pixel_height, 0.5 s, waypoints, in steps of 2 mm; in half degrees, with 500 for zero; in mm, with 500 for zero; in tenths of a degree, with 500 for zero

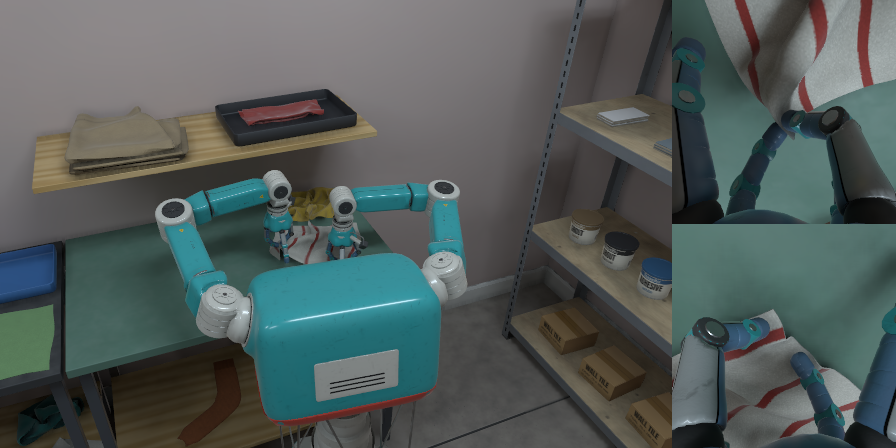R 23 1046 1387, 0 100 4, -100 0 2, 28, tips 0 -24 123, 96 0 109, 0 17 122, -96 0 108. L -169 994 1396, -3 100 8, 93 -1 37, 0, tips 0 7 120, 76 0 122, 0 -6 119, -76 0 122. Base. Camera 1858, 0 55 83, 100 0 0

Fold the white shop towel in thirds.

R341260403500500500472t500515494i492500506m500475489r510500508 L278243432500500499500t500490494i500500500m500516489r499500499 B499500500
